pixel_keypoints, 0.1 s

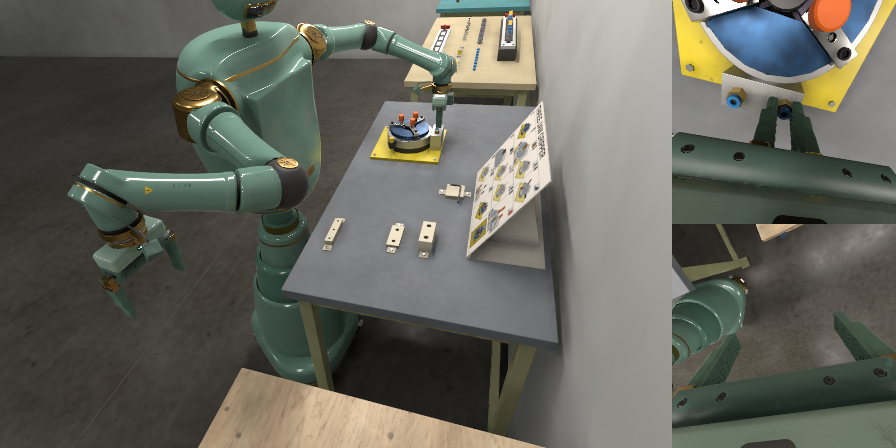R -329 113 756, 10 77 63, -44 60 -67, 110. L 381 -374 1538, 10 77 63, 28 -63 73, 16. Base. Camera 805, -10 -77 -63

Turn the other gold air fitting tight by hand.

R293517500 L603301500603343503600352497 B500500500
